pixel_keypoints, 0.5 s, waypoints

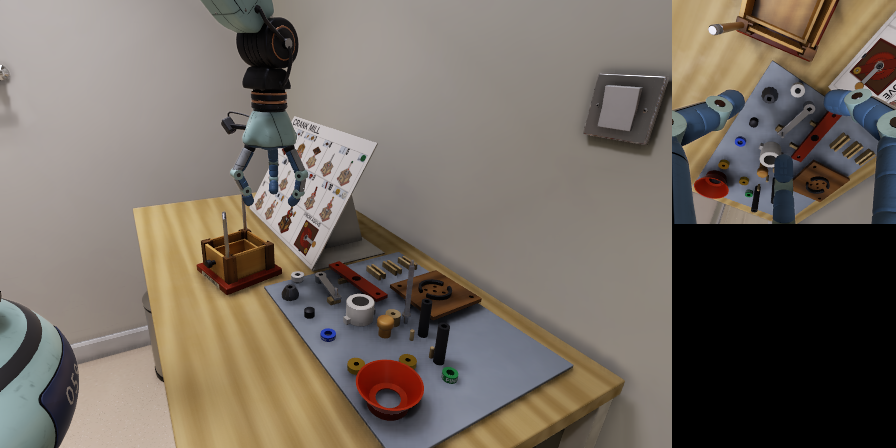R -117 -54 731, -3 92 38, 83 -19 53, 71, tips 0 -43 147, 38 22 147, -37 21 147. Base. Camera 428, 3 -92 -39

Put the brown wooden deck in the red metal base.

R541402480510504494559496470t500500500i500500500m500500500 B500500500
